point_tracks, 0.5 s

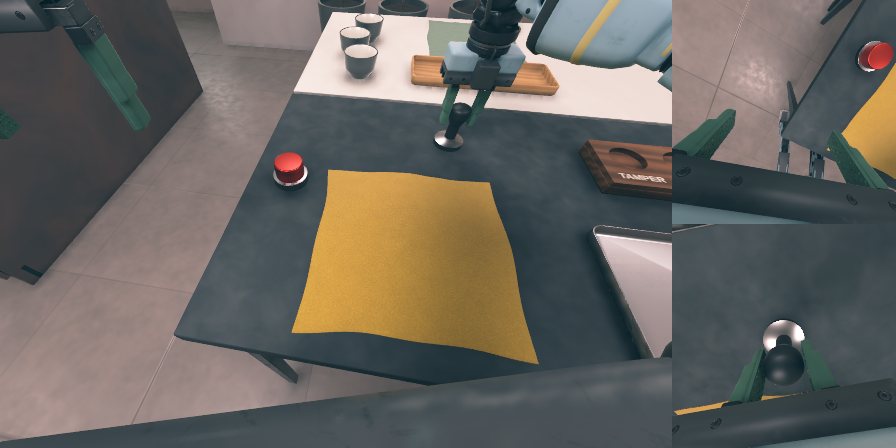R 237 -207 519, -1 58 81, 100 7 -4, 41. L -247 -98 246, 0 58 81, 99 -9 6, 110. Base. Camera 359, 0 -58 -81
0: (485.4, 47.7, 0.421)
1: (440.9, 115.7, 0.520)
2: (472.6, 117.5, 0.517)
10: (-109.7, -79.0, 0.148)
11: (140.1, 112.4, 0.250)
12: (-9.1, 121.2, 0.241)
base: (0.000, 0.000, 0.000)

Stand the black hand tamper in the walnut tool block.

0: (498.6, 28.6, 0.399)
1: (452.5, 103.6, 0.497)
2: (479.4, 105.2, 0.495)
10: (-109.7, -79.0, 0.148)
11: (140.0, 112.4, 0.250)
12: (-9.2, 121.2, 0.241)
